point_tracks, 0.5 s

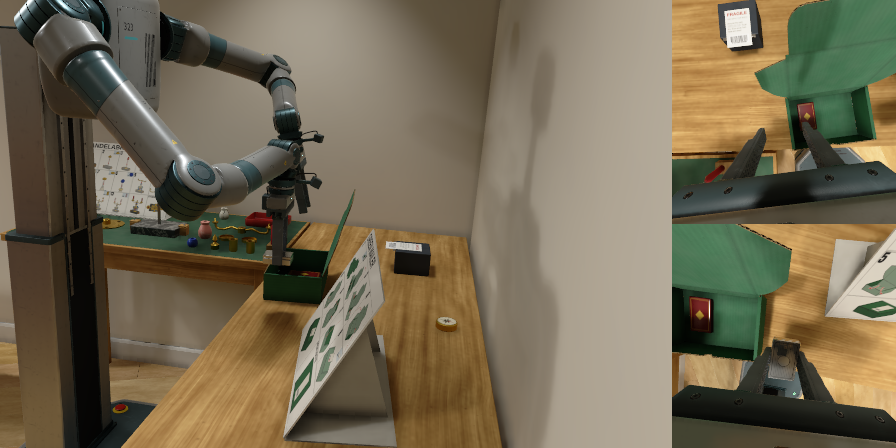R -143 83 1443, -6 96 26, -9 25 -96, 46. L -95 -53 1725, 18 95 24, -7 26 -96, 67. Base. Camera 610, 6 -96 -26
0: (279.8, 209.6, 1.413)
1: (280.7, 251.9, 1.475)
2: (275.8, 259.9, 1.412)
10: (295.6, 166.5, 1.697)
11: (301.7, 208.8, 1.683)
12: (305.3, 202.2, 1.767)
base: (0.000, 0.000, 0.000)

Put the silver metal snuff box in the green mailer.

0: (293.5, 221.8, 1.540)
1: (293.4, 260.6, 1.598)
2: (290.5, 267.3, 1.544)
10: (295.6, 166.5, 1.697)
11: (301.7, 208.8, 1.684)
12: (305.3, 202.2, 1.767)
